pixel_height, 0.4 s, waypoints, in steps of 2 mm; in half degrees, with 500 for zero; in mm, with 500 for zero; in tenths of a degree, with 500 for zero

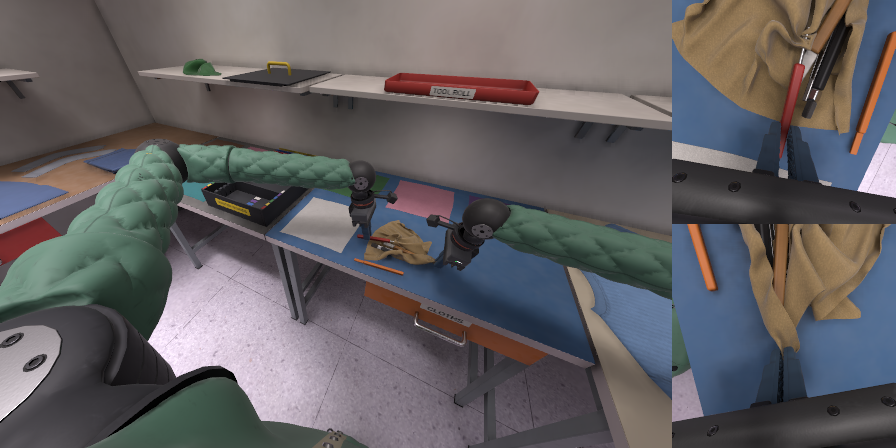R 297 509 416, -11 97 22, 36 -17 92, 2. L 102 511 537, 18 98 -7, -36 0 -93, 10. Base. Camera 1302, 0 65 76, 100 0 0

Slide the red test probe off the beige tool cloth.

R439270392518506485498 L366233396500500500491 B500500500
